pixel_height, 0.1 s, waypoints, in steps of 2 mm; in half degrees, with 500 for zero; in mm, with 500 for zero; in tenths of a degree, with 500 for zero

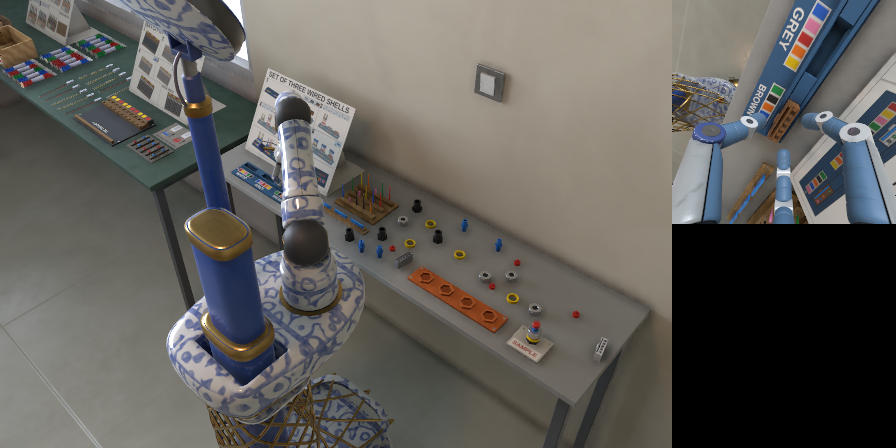R -209 1267 1672, -6 100 -5, 70 8 71, 50, tips 0 -31 147, 27 16 146, -31 17 148. Base. Camera 2099, -3 66 75, 100 4 0

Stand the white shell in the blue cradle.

R288179418501500502497t500500500i500500500m504499499 B500500500
